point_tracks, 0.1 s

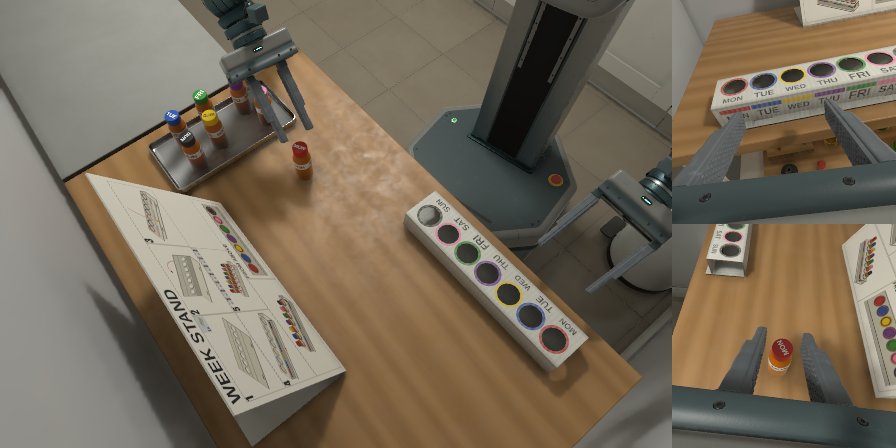R -77 -175 877, 43 85 30, -84 50 -20, 42. L 396 67 806, -72 66 20, -56 -73 40, 96. Base. Camera 835, -5 -45 -89
0: (262.9, 67.3, 0.842)
1: (307.9, 121.1, 0.883)
2: (279.1, 136.3, 0.871)
10: (626.8, 215.7, 0.782)
11: (542.4, 237.3, 0.829)
12: (593.7, 289.2, 0.782)
base: (0.000, 0.000, 0.000)

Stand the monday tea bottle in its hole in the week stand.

0: (263.3, 69.0, 0.844)
1: (308.2, 122.7, 0.886)
2: (279.4, 137.9, 0.873)
